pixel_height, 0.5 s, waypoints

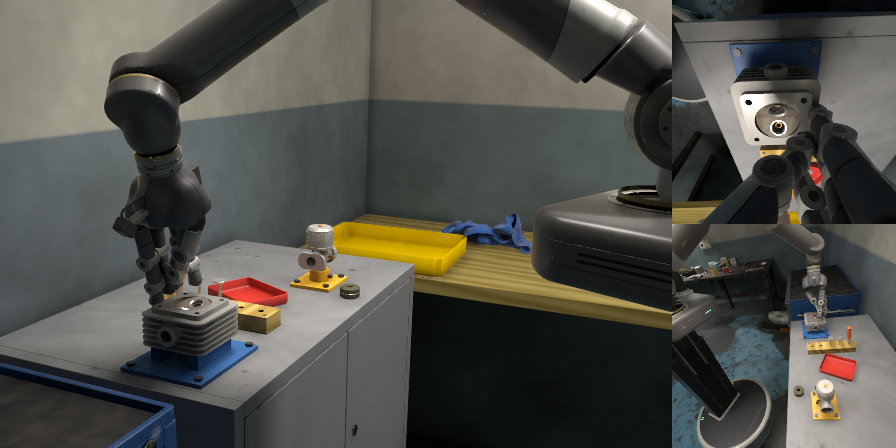R -205 315 1002, 11 95 29, -88 -4 47, 0, tips 0 25 174, 30 38 192, 0 40 192, -30 14 190. Camera 436, 0 22 97, 100 -2 0

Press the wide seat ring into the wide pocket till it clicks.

R190280120499500498500t500476502i500474443m500475442r500496444
